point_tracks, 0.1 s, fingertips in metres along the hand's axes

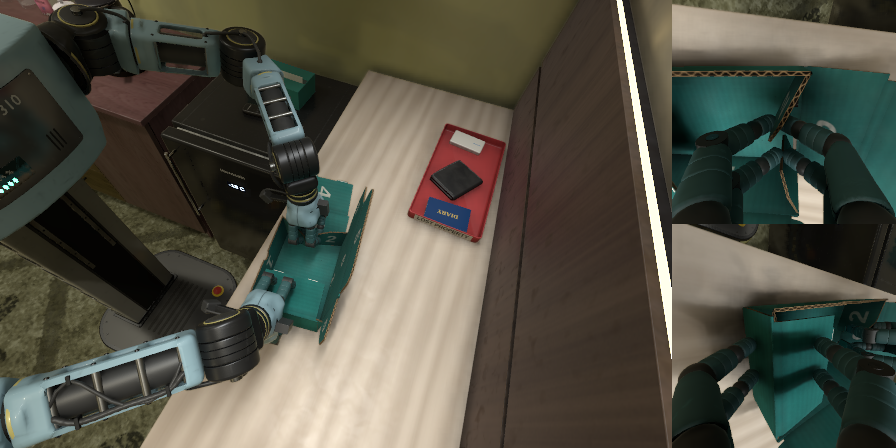R -112 151 625, 9 1 100, 23 -97 -1, 56, tips 19 -35 131, 19 38 131, -19 39 131, -19 -35 131. L -57 26 729, 5 61 79, 27 -77 57, 0, tips 19 0 127, 19 -14 129, -19 -8 126, -19 6 125. Base. Camera 1534, 4 -54 -84
0: (254.9, 320.0, 0.505)
1: (271.7, 321.4, 0.625)
2: (280.8, 282.8, 0.624)
3 thumb: (0.019, -0.035, 0.131)
4 index: (0.019, 0.038, 0.131)
5 middle: (-0.019, 0.039, 0.131)
6 ring: (-0.019, -0.035, 0.131)
10: (302.6, 198.8, 0.634)
11: (311.0, 231.1, 0.735)
12: (308.2, 238.2, 0.724)
13 thumb: (0.019, 0.000, 0.127)
14 index: (0.019, -0.014, 0.129)
15 middle: (-0.019, -0.008, 0.126)
16 ring: (-0.019, 0.006, 0.125)
base: (0.000, 0.000, 0.000)

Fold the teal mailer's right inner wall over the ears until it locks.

0: (259.1, 312.3, 0.513)
1: (272.5, 321.6, 0.628)
2: (282.1, 285.3, 0.636)
3 thumb: (0.019, -0.030, 0.131)
4 index: (0.019, 0.037, 0.131)
6 ring: (-0.019, -0.030, 0.131)
10: (303.9, 201.2, 0.643)
11: (311.7, 232.5, 0.744)
12: (308.9, 239.5, 0.733)
13 thumb: (0.022, -0.011, 0.121)
14 index: (0.019, 0.003, 0.121)
15 middle: (-0.019, 0.005, 0.120)
16 ring: (-0.019, -0.006, 0.120)
